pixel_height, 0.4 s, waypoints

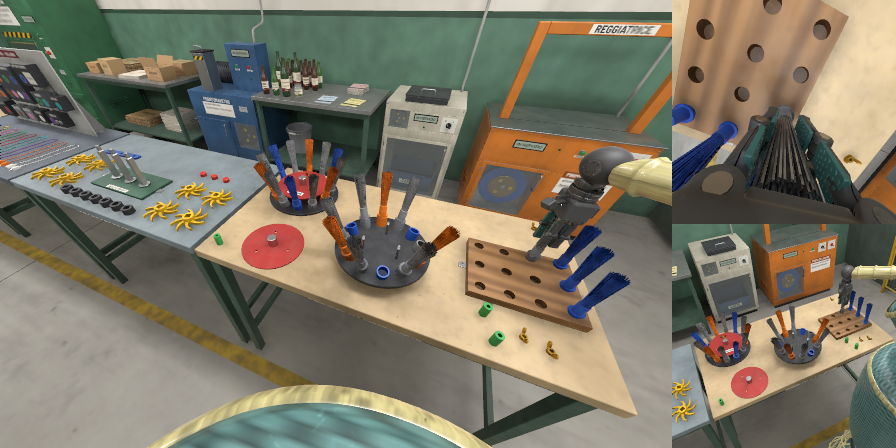R 617 508 510, 0 100 0, 26 0 96, 26. Base. Camera 628, 0 67 75, 100 0 0

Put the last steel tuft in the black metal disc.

R546225165500500500474 B500500500
